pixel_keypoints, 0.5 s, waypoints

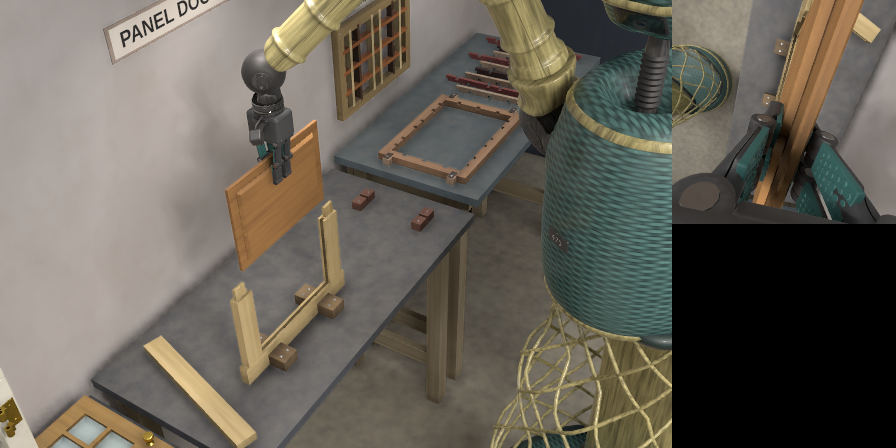R -125 -113 1674, 6 78 62, -82 -32 48, 14. Base. Camera 1397, -7 -79 -61

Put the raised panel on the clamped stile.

R443455568452522567445518562 B500500500
